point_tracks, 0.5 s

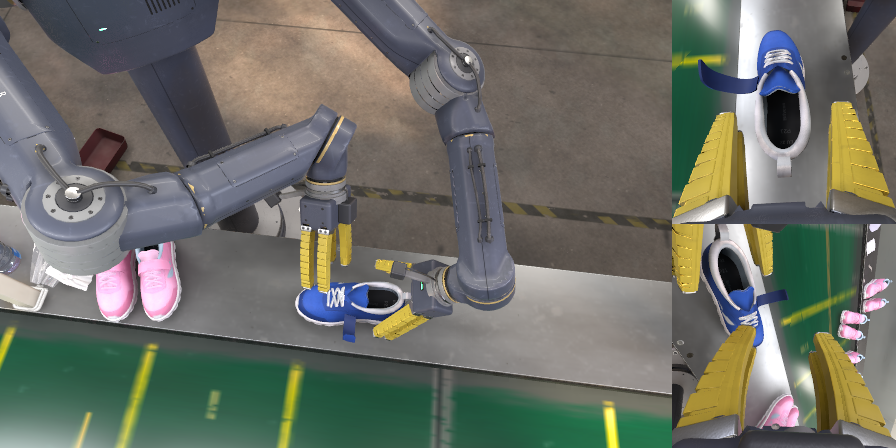R -15 86 797, 1 90 44, -39 40 -83, 71. L 89 150 905, -64 27 72, 7 -91 40, 105. Camera 952, 0 -40 -91
0: (325.3, 209.2, 0.745)
1: (336.7, 259.9, 0.835)
2: (315.5, 285.6, 0.760)
10: (427.7, 288.6, 0.818)
11: (380.9, 268.5, 0.930)
12: (379.2, 330.7, 0.880)

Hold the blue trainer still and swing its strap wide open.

0: (317.0, 159.6, 0.740)
1: (328.6, 215.9, 0.830)
2: (306.7, 237.2, 0.756)
10: (480.8, 280.1, 0.752)
11: (423.5, 259.5, 0.864)
12: (424.3, 326.1, 0.814)
